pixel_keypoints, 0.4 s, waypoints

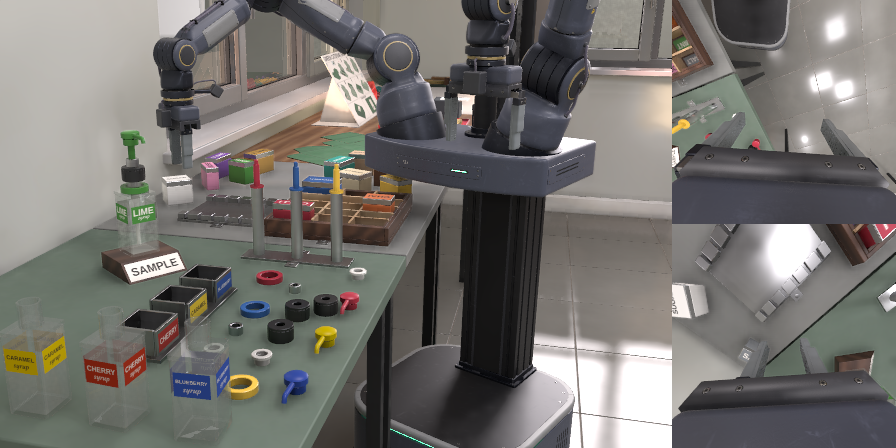R -332 -136 1627, 0 96 29, 58 23 -78, 45. L 247 -146 1279, 0 96 29, 77 19 -62, 110. Base. Camera 495, 0 -96 -29

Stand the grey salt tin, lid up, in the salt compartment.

R309326512299408502325410523 L648263500 B500500500
